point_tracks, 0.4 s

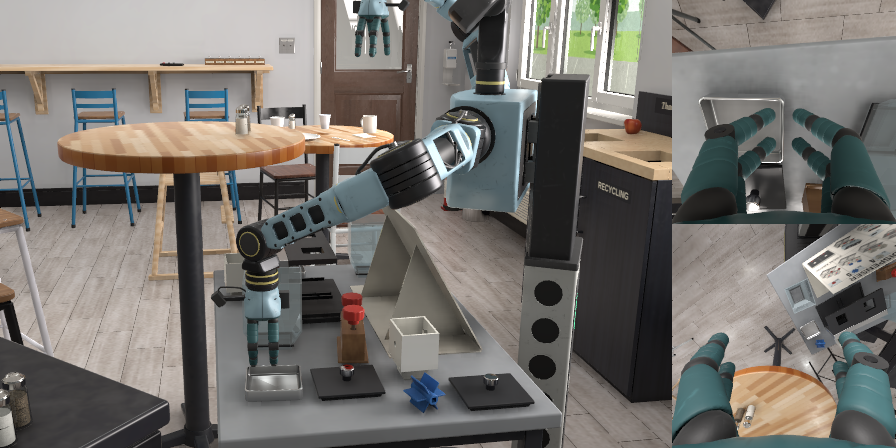R 94 -440 1897, -1 97 26, -35 24 -91, 112, tips 19 -66 131, 19 66 131, -19 66 131, -19 -66 131. L -134 241 1379, 0 97 25, -9 -25 96, 17, tips 19 17 131, 19 -17 131, -19 -17 131, -19 17 131. Base. Camera 633, 1 -97 -26
0: (372.8, 0.7, 1.866)
1: (379.5, 49.2, 1.957)
2: (363.9, 50.6, 1.837)
3: (0.019, -0.066, 0.131)
4: (0.019, 0.066, 0.131)
5: (-0.019, 0.066, 0.131)
6: (-0.019, -0.066, 0.131)
10: (261.3, 292.2, 1.349)
11: (262.7, 349.3, 1.397)
12: (262.6, 357.8, 1.362)
13: (0.019, 0.017, 0.131)
14: (0.019, -0.017, 0.131)
15: (-0.019, -0.017, 0.131)
16: (-0.019, 0.017, 0.131)
base: (0.000, 0.000, 0.000)

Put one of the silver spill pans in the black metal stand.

0: (372.9, 0.7, 1.866)
1: (379.5, 49.2, 1.957)
2: (364.0, 50.6, 1.837)
10: (261.4, 303.3, 1.355)
11: (262.6, 359.8, 1.403)
12: (262.6, 368.5, 1.367)
